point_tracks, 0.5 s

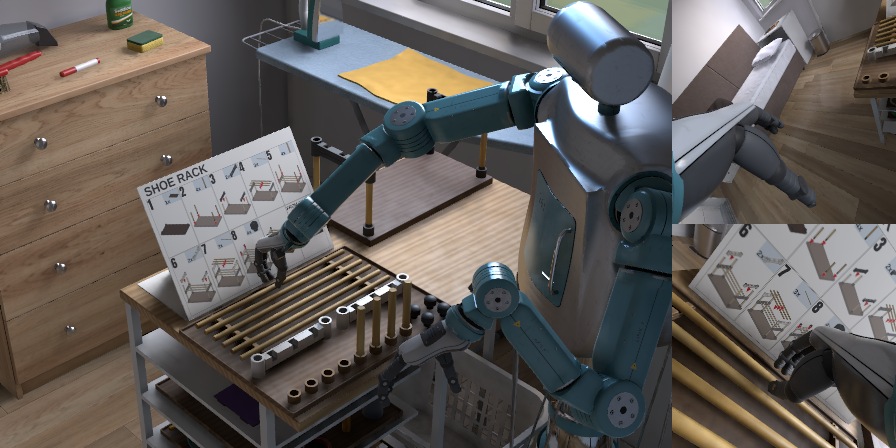R -137 119 2342, 0 86 52, -69 -38 62, 20, tips 15 30 124, 24 64 125, 7 64 125. L 136 267 1727, 0 85 52, 98 -9 15, 96, tips 15 12 123, 21 -106 124, 4 -106 125. Base. Camera 1362, 0 -85 -52
0: (270.3, 230.9, 2.280)
1: (277.9, 281.5, 2.330)
2: (266.1, 274.1, 2.355)
3: (0.015, 0.030, 0.124)
4: (0.024, 0.064, 0.125)
5: (0.007, 0.064, 0.125)
10: (422.7, 329.7, 1.665)
11: (454.4, 385.6, 1.736)
12: (384.1, 393.7, 1.719)
13: (0.015, 0.012, 0.123)
14: (0.021, -0.106, 0.124)
15: (0.004, -0.106, 0.125)
base: (0.000, 0.000, 0.000)

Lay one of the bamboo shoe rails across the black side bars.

0: (271.1, 236.0, 2.286)
1: (277.2, 285.5, 2.339)
2: (268.3, 279.9, 2.357)
3: (0.015, 0.032, 0.125)
4: (0.024, 0.056, 0.126)
5: (0.007, 0.056, 0.125)
10: (422.8, 329.8, 1.665)
11: (454.5, 385.7, 1.736)
12: (384.2, 393.8, 1.719)
